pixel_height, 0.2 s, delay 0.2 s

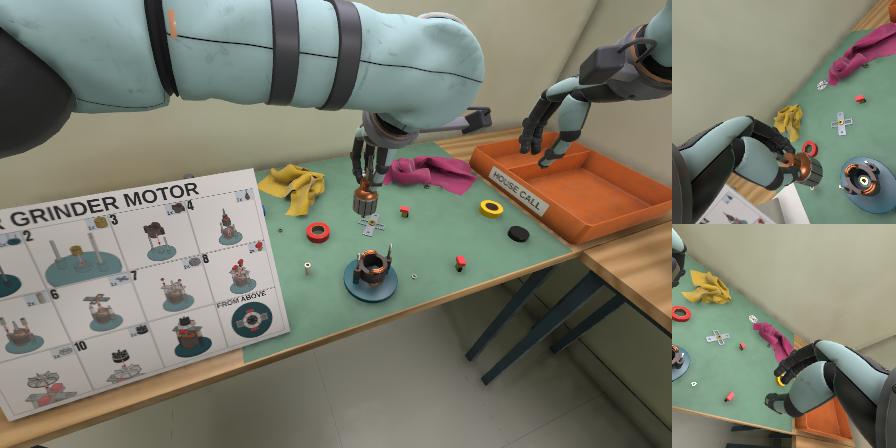R 269 180 332, 0 100 0, 3 0 100, 22, tips 12 22 104, 20 57 105, 5 57 105. L 54 244 355, -2 100 -1, 35 0 -94, 14, tips 12 -26 104, 20 -52 105, 4 -54 105. Base. Camera 507, 1 69 73, 100 -2 0

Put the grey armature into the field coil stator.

R538151327500500500500t500499500 L380219179500497499486t502487496i499507498m500505498 B500500500
